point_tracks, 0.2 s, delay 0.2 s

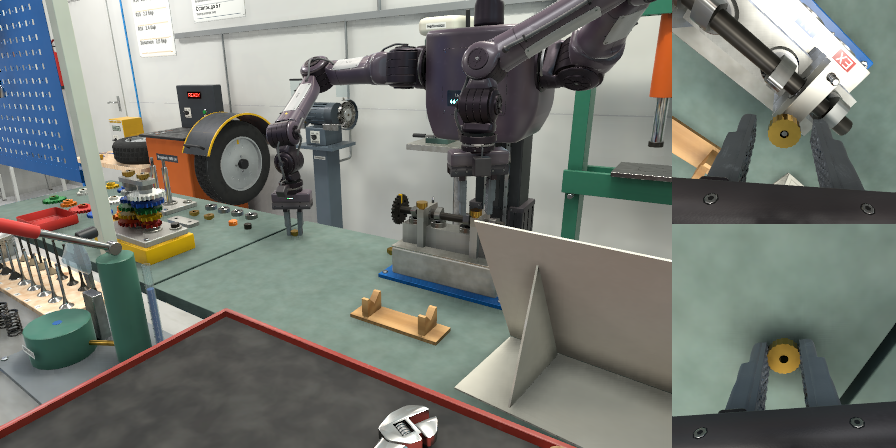R -121 21 1458, 5 95 32, -99 1 13, 23. L 286 -32 1015, 6 95 32, 100 -4 -5, 42. Base. Camera 1360, -5 -95 -32
0: (290.6, 190.5, 1.420)
1: (301.0, 230.0, 1.455)
2: (286.7, 230.0, 1.461)
10: (476.8, 149.1, 0.977)
11: (489.9, 206.7, 1.014)
12: (459.5, 208.0, 1.017)
base: (0.000, 0.000, 0.000)

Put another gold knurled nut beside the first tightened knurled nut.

0: (301.1, 181.2, 1.384)
1: (307.7, 221.7, 1.422)
2: (300.7, 222.2, 1.422)
10: (480.9, 139.6, 0.957)
11: (493.4, 198.1, 0.998)
12: (463.7, 200.7, 0.993)
